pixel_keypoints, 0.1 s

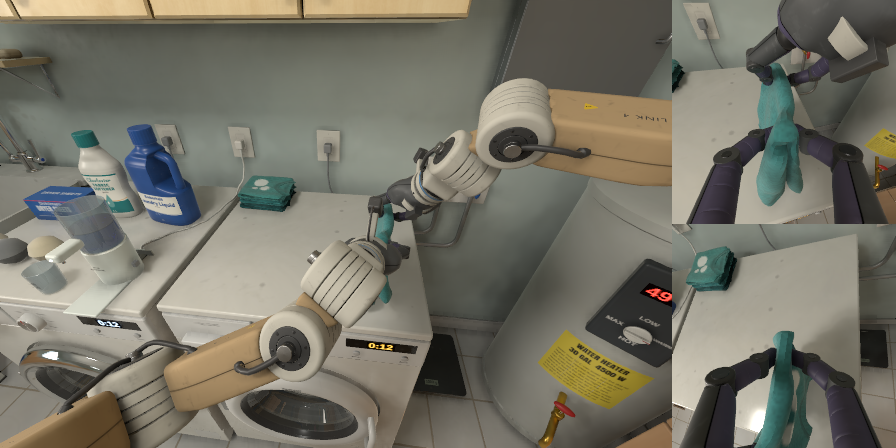R 107 -20 572, -26 25 93, 94 28 19, 3, tips 0 -12 145, 0 8 145. L 84 36 497, 33 -10 94, 94 14 -31, 3, tips 0 12 145, 0 -8 144. Base. Head -3 36. Camera 493, 0 -81 -58

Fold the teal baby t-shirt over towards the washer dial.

R579455500545483501553486499t500516492i500478488 L530549500549529501539526498t500484492i500523488 B500500500
